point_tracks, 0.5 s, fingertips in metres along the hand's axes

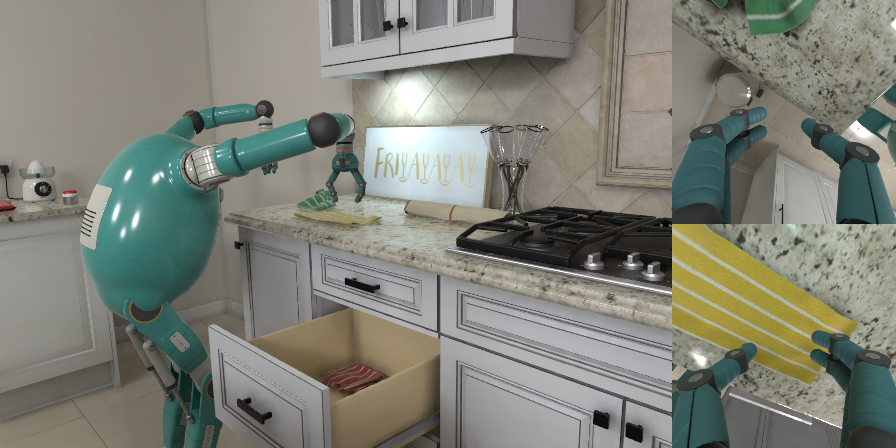R 35 -87 1791, 5 98 18, 96 1 -28, 60, tips 0 -39 145, 12 38 146, -12 38 146. L -267 -214 2153, 4 98 18, -31 19 -93, 38, tips 0 28 145, 12 -27 147, -12 -27 147. Base. Camera 1242, -3 -98 -19
0: (344.2, 160.1, 1.770)
1: (334.1, 196.7, 1.803)
2: (357.5, 196.6, 1.780)
3 thumb: (0.000, -0.039, 0.145)
4 index: (0.012, 0.038, 0.146)
5 middle: (-0.012, 0.038, 0.146)
10: (265.6, 138.4, 2.131)
11: (264.3, 169.7, 2.126)
12: (270.5, 168.4, 2.180)
13 thumb: (0.000, 0.028, 0.145)
14 index: (0.012, -0.027, 0.147)
15 middle: (-0.012, -0.027, 0.147)
base: (0.000, 0.000, 0.000)

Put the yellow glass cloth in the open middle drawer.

0: (336.6, 164.4, 1.791)
1: (328.3, 200.1, 1.834)
2: (348.3, 201.0, 1.789)
10: (265.5, 138.3, 2.131)
11: (264.3, 169.6, 2.126)
12: (270.5, 168.3, 2.180)
